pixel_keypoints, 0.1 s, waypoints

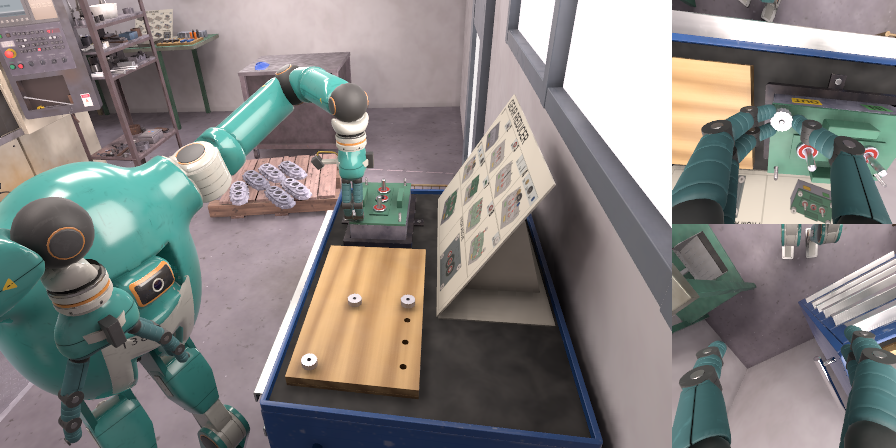R -264 207 585, 8 85 52, 59 -46 66, 126, tips 0 -75 146, 12 74 147, -12 74 147. L 43 -29 985, 8 85 52, 14 -53 84, 15, tips 0 16 145, 12 -17 146, -12 -15 146. Base. Camera 1534, -8 -85 -52

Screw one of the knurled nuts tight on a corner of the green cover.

R260638499 L515401500521474493517481506t500486494i500510497m500510497 B500500500
